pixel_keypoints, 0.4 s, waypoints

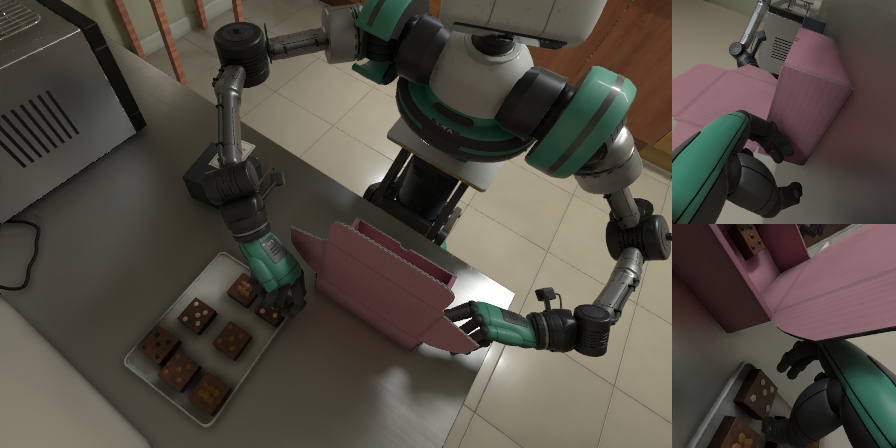R -111 129 644, -28 75 60, 85 48 -20, 53, tips 15 13 124, 24 81 125, 6 81 125, -10 41 65, -21 39 59. L 200 209 654, -69 60 40, 71 68 20, 30, tips 15 -24 124, 24 -69 125, 6 -69 125, -10 -40 66, -22 -39 60. Base. Camera 1586, 8 -51 -86

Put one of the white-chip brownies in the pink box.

R449556543422610536450637540t500505500i500495500m500494500r500500499l500500500 L668622500618683499602661501t500500500i500500500m500500500r500500500l500500500 B500500500
